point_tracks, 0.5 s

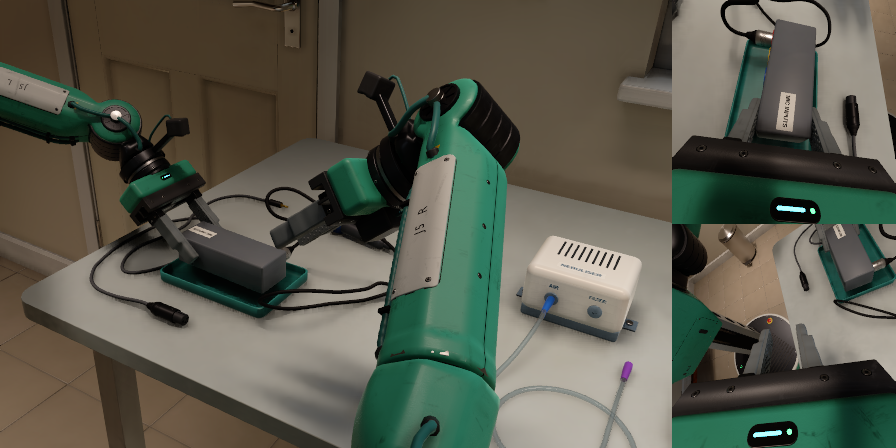R -42 10 709, -74 43 51, 54 -6 84, 30. L -186 29 982, 62 78 -5, -53 37 -76, 55. Camera 537, 3 -88 -46
0: (386.2, 178.8, 0.647)
1: (279.6, 234.6, 0.688)
2: (308.4, 231.1, 0.729)
10: (152.1, 177.6, 0.988)
11: (185.3, 254.2, 0.953)
12: (220.9, 233.3, 1.010)

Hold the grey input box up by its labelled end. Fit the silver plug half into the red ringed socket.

0: (386.2, 178.7, 0.647)
1: (279.6, 234.5, 0.688)
2: (308.4, 231.1, 0.729)
10: (149.7, 183.1, 0.996)
11: (187.6, 256.4, 0.965)
12: (217.1, 238.0, 1.015)
